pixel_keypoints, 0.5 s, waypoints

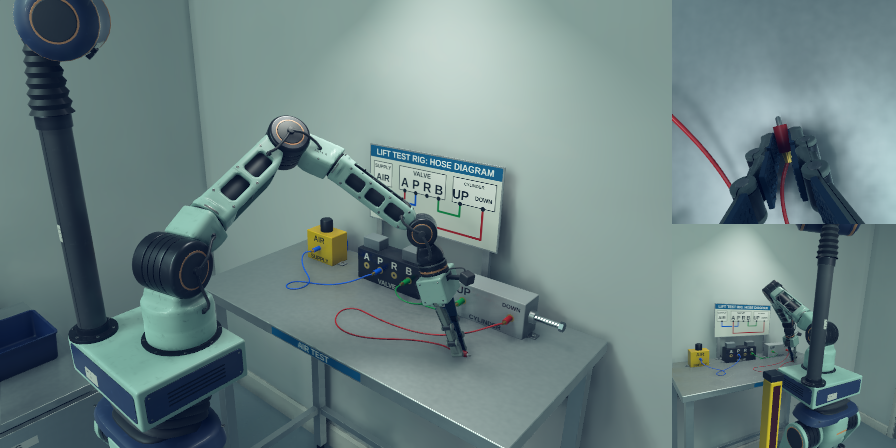R 275 276 1288, 31 94 17, -48 31 -82, 13. Base. Camera 738, -2 -94 -35

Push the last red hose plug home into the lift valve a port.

R589565508605631510603637517 B500500500
